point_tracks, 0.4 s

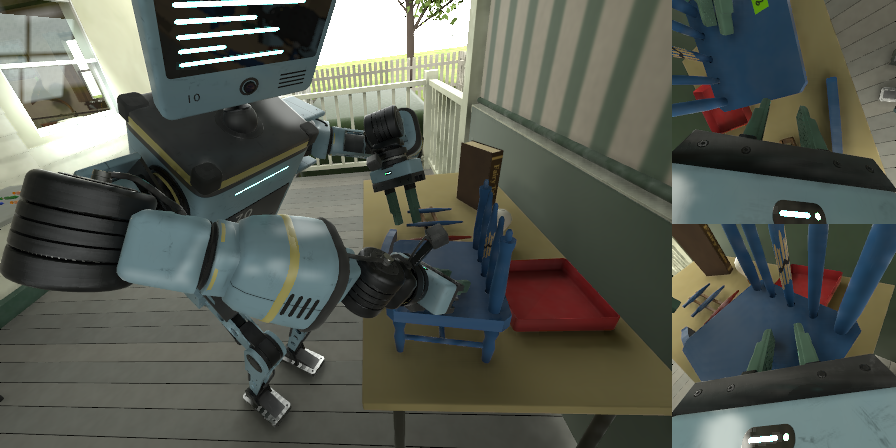R 207 100 531, 78 11 62, 55 36 -75, 28. L 158 -13 672, 26 96 8, -62 10 78, 38. Base. Camera 519, -12 -86 -50
0: (410.3, 280.3, 0.456)
1: (441.3, 273.0, 0.549)
2: (464.7, 286.7, 0.512)
10: (392.8, 164.6, 0.663)
11: (395.7, 218.7, 0.695)
12: (416.6, 215.8, 0.650)
base: (0.000, 0.000, 0.000)

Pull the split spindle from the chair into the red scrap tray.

0: (410.2, 281.5, 0.459)
1: (440.7, 274.5, 0.553)
2: (464.0, 288.2, 0.516)
10: (394.2, 162.9, 0.592)
11: (417.8, 215.1, 0.633)
12: (432.5, 213.8, 0.576)
